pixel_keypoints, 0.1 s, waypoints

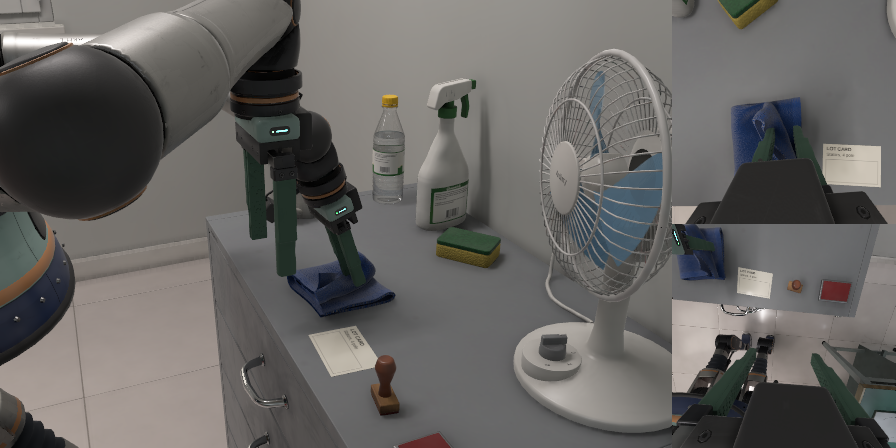R -65 20 669, 0 92 40, 39 37 -84, 80. L 24 71 987, 28 81 51, 44 37 -82, 26. Camera 513, -1 -91 -40

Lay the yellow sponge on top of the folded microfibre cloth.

R430355501 L499482478530594478516574479
